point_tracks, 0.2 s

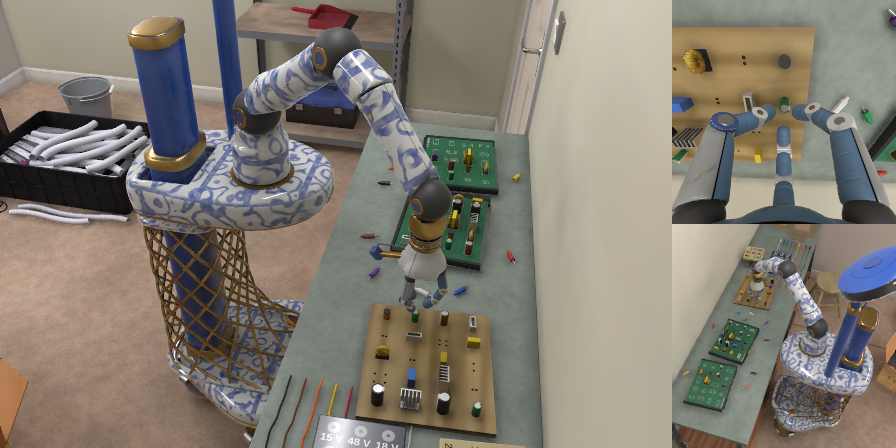R 165 156 1227, -2 79 61, 62 -47 62, 23, tips 0 -19 147, 17 10 147, -17 9 147. Base. Camera 940, 0 -79 -61
0: (422.0, 254.9, 1.154)
1: (410.2, 305.3, 1.214)
2: (421.5, 293.8, 1.240)
3: (0.000, -0.019, 0.147)
4: (0.017, 0.010, 0.147)
5: (-0.017, 0.009, 0.147)
base: (0.000, 0.000, 0.000)

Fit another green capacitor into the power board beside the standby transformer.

0: (422.4, 256.6, 1.156)
1: (410.6, 306.8, 1.216)
2: (421.9, 295.3, 1.243)
5: (-0.018, 0.010, 0.147)
